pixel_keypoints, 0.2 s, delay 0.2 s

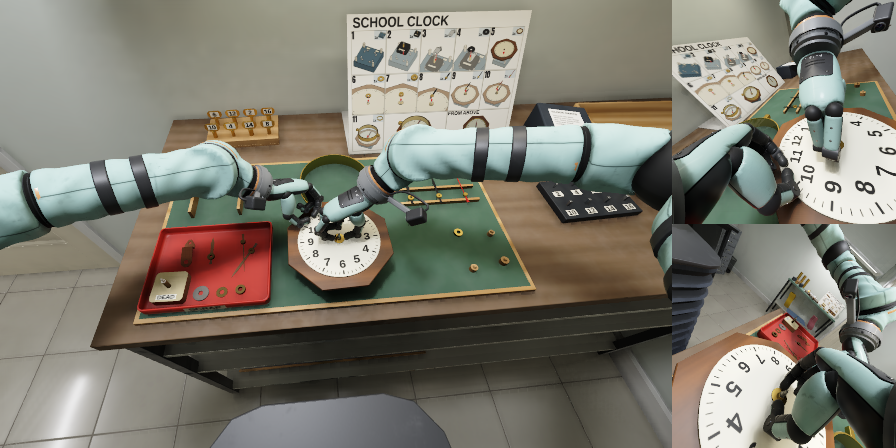R 2 28 538, -8 66 74, -99 3 -13, 9, tips 13 22 90, 15 50 93, 5 37 57. L -46 -6 564, 38 76 53, -64 63 -44, 0, tips 15 -31 90, 16 -48 91, 5 -37 62. Base. Head -5 46. Camera 520, 1 -58 -81

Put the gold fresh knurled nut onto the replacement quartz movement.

R522430460523507470501509468t500493500i499510499m500500504 L446413501471501499480488503t500500501i500500500m500500499 B500500500
